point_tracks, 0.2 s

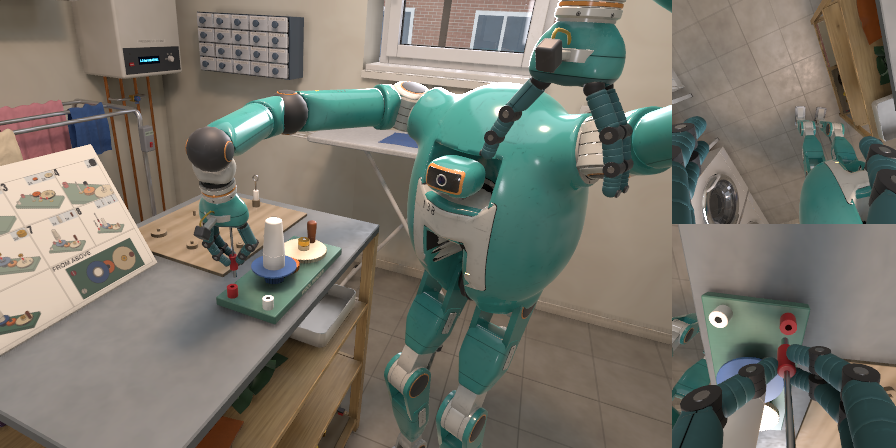R -198 63 843, 1 78 63, -97 -14 20, 6, tips 0 -13 145, 12 10 147, -12 10 147. L 243 -71 499, -5 90 42, -65 -35 67, 126, tips 0 75 145, 12 -74 147, -12 -74 147. Base. Camera 540, 5 -90 -42
0: (221.7, 205.6, 0.768)
1: (238.9, 256.3, 0.840)
2: (226.6, 254.2, 0.846)
3: (0.000, -0.013, 0.145)
4: (0.012, 0.010, 0.147)
5: (-0.012, 0.010, 0.147)
10: (576.6, 49.4, 0.448)
11: (489.8, 146.6, 0.548)
12: (615.4, 179.7, 0.450)
13: (0.000, 0.075, 0.145)
14: (0.012, -0.074, 0.147)
15: (-0.012, -0.074, 0.147)
base: (0.000, 0.000, 0.000)

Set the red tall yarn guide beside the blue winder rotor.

0: (222.2, 209.8, 0.770)
1: (237.6, 259.9, 0.844)
2: (228.1, 258.3, 0.847)
3: (0.000, -0.006, 0.142)
4: (0.012, 0.005, 0.144)
5: (-0.012, 0.005, 0.144)
10: (576.2, 49.2, 0.449)
11: (489.5, 146.3, 0.549)
12: (614.9, 179.4, 0.451)
